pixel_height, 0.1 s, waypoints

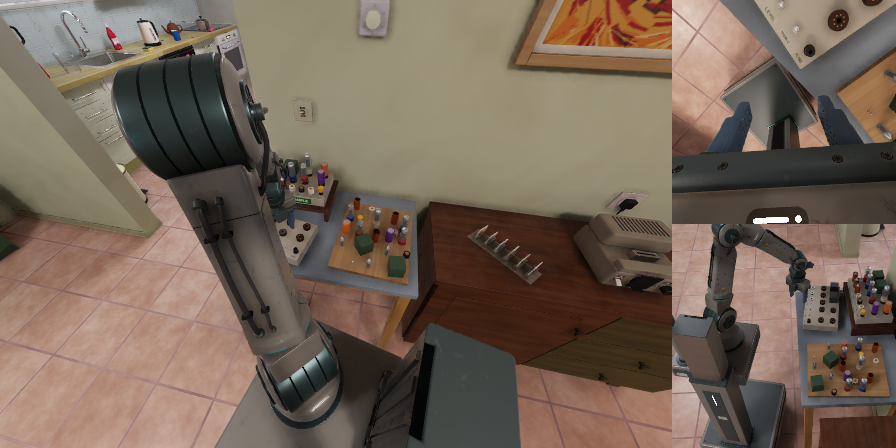R -169 550 486, -1 100 0, 78 0 62, 67. Base. Head -67 47. Camera 772, 0 73 68, 100 0 0

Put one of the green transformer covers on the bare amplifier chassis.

R310224202500506499500 B501500501 E504500
